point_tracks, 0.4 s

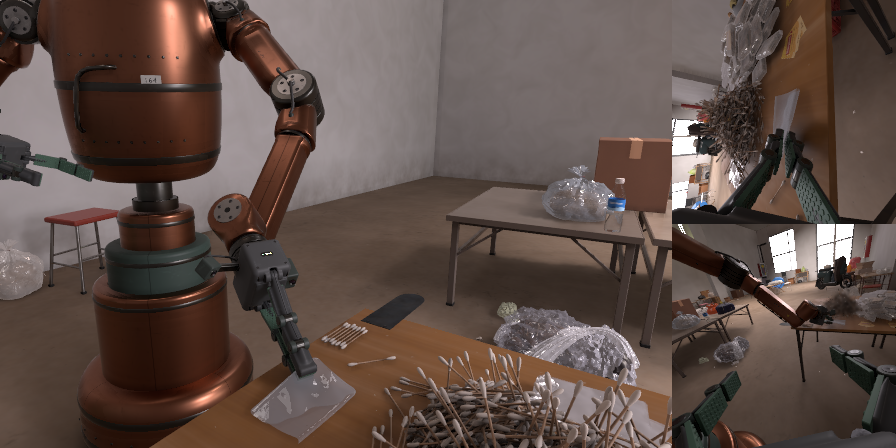R -530 -91 877, 94 34 -4, -9 15 -98, 138. L -46 183 577, 44 70 -56, -29 71 65, 6. Camera 940, 1 -97 -23
0: (11.7, 156.5, 0.881)
1: (92.3, 175.2, 0.955)
2: (36.8, 179.3, 0.799)
10: (267.3, 290.9, 0.645)
11: (297.6, 368.1, 0.586)
12: (302.3, 358.2, 0.569)

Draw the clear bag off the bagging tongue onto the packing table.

0: (11.7, 156.4, 0.881)
1: (92.3, 175.1, 0.955)
2: (36.8, 179.1, 0.799)
10: (265.2, 285.6, 0.649)
11: (294.1, 363.7, 0.593)
12: (300.7, 349.5, 0.570)
